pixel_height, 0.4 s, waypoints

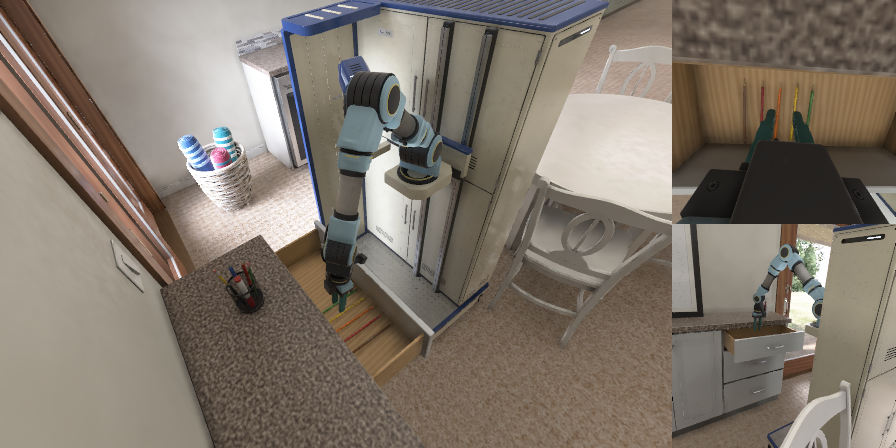R -83 828 484, -12 99 -3, -56 -5 83, 26. Camera 972, -8 71 70, 99 11 0

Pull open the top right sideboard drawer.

R335326033495504496500
